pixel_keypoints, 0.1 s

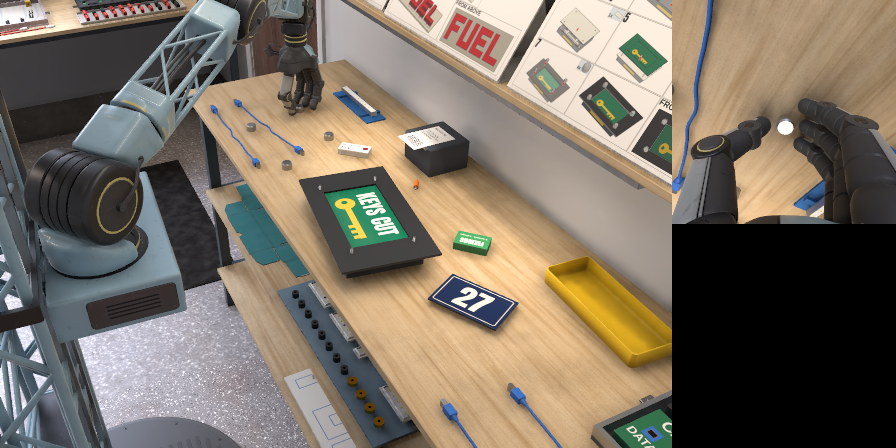R -105 -338 1961, 1 82 58, 55 -49 68, 38, tips 0 -30 176, 30 26 178, 0 31 178, -30 26 178. Camera 869, -2 -82 -57

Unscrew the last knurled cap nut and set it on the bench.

R460260500455327499469314502t500496500i500501500m500503500r500501501
